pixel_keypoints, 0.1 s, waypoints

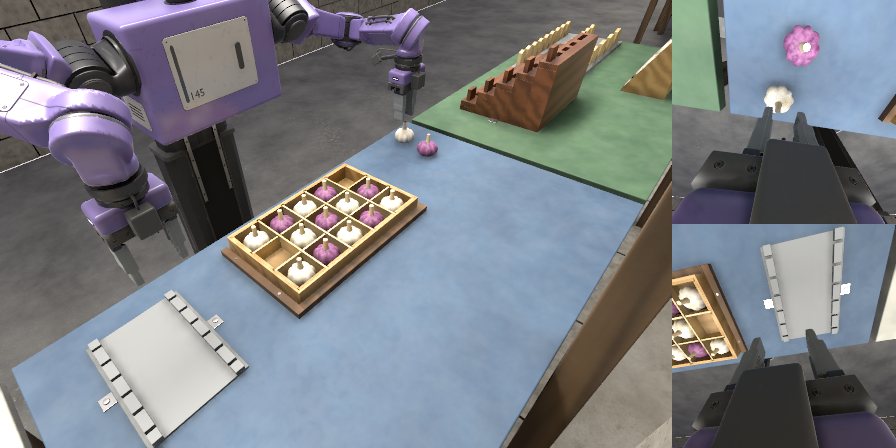R -261 53 579, 5 75 66, -69 50 -52, 60. L 186 -302 1076, 5 76 65, -69 50 -53, 32. Base. Camera 582, -5 -75 -66

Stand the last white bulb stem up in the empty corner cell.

R289456500346532500296577501 L571268508563339508573329508 B500500500
